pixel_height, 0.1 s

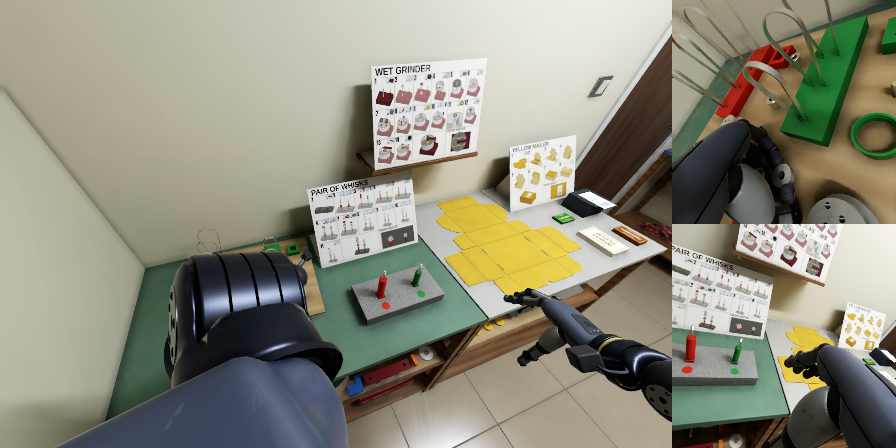R 361 491 240, -24 93 27, 19 -23 95, 96, tips 15 -12 123, 21 106 124, 4 106 125, -13 107 122, -28 104 102. L -203 766 476, 0 100 0, 91 0 -41, 11, tips 17 -28 106, 18 -65 107, 6 -44 74, -10 -40 66, -21 -39 59. Base. Head 61 42. Camera 770, 0 67 75, 100 0 0

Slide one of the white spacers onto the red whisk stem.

R516327279t500500500 L276298002500500500495t500498498i501503498m500500497r500500497l501500497 B500500500
